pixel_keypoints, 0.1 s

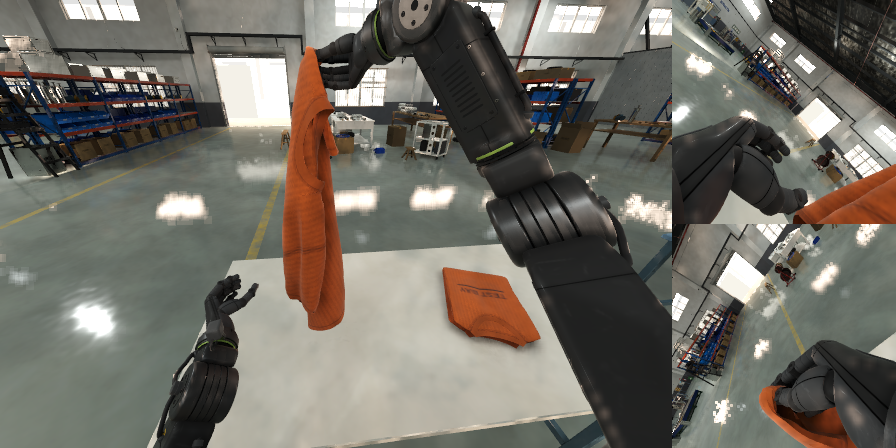R -38 -293 401, -98 -3 21, 21 -13 97, 0, tips 13 37 105, 19 46 107, 4 44 106, -10 38 102, -23 40 92. L -201 131 491, 43 -46 78, 91 21 -37, 40, tips 13 -13 104, 18 -66 105, 3 -66 105, -10 -66 102, -23 -68 92. Base. Head -5 30. Camera 1590, 0 -86 -50

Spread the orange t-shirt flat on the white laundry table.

R546242499476250499479259499t505539474i496475487m500487492r500501500l500500500 L358654500418593502399582497t500500500i500500500m500500500r500500500l500500500 B500500500
